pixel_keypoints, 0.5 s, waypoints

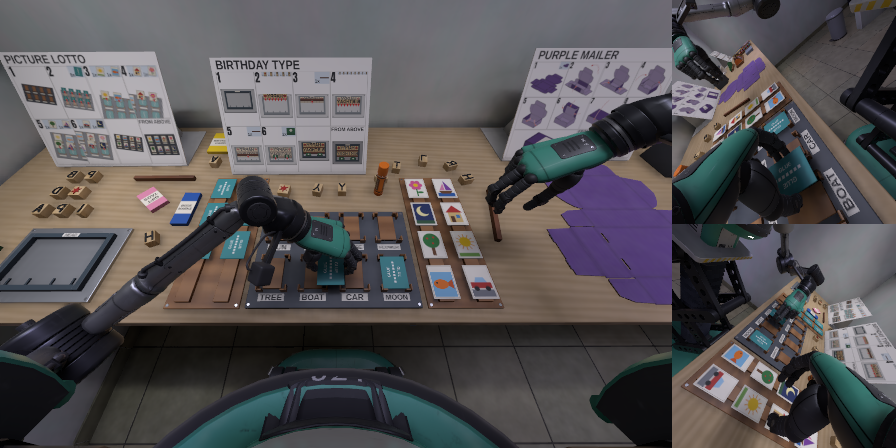R 334 -36 420, 0 56 83, -100 0 0, 44, tips 15 17 124, 24 76 125, 6 77 125, -10 40 67, -21 39 59. L -9 90 471, 0 57 82, -100 0 0, 52, tips 15 -12 125, 24 -79 125, 7 -79 125, -10 -42 58, -22 -41 53. Base. Head 0 48. Camera 493, 0 -57 -82

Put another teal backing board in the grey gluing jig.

R730391501693470501659470500t500501501i500500500m500500500r500501499l500500500 L522520527505563522531563522t501493499i499503499m500504499r500500500l500500500 B500500500 E500500
